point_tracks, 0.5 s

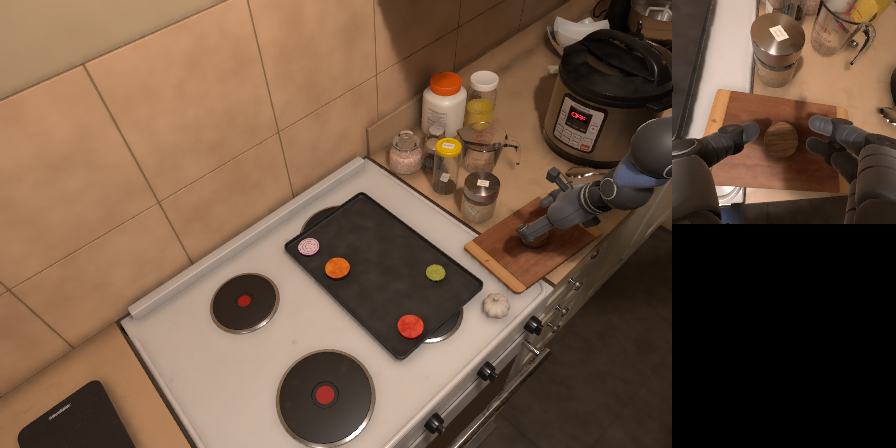R 438 -12 1063, -17 18 97, 78 -57 24, 60, tips 0 -42 169, 15 40 169, -15 40 170. Base. Camera 1836, -10 -65 -76
0: (570.5, 205.5, 0.947)
1: (522.8, 228.0, 1.053)
2: (547.9, 207.2, 1.073)
3: (0.000, -0.042, 0.169)
4: (0.015, 0.040, 0.169)
5: (-0.015, 0.040, 0.170)
base: (0.000, 0.000, 0.000)

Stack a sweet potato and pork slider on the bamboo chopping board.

0: (539.1, 210.1, 0.902)
1: (499.1, 240.7, 1.004)
2: (519.0, 219.0, 1.026)
3: (0.000, -0.038, 0.166)
4: (0.015, 0.034, 0.162)
5: (-0.015, 0.034, 0.163)
